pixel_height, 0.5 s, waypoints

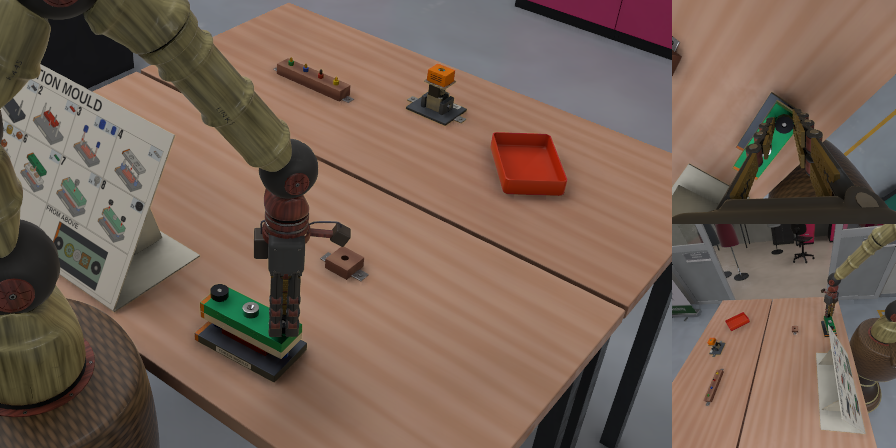R -28 1000 1069, -1 100 0, 6 0 -100, 29. Base. Camera 1100, 3 61 80, 100 -5 0

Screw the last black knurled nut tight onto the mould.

R282316100500514500495 B500500500
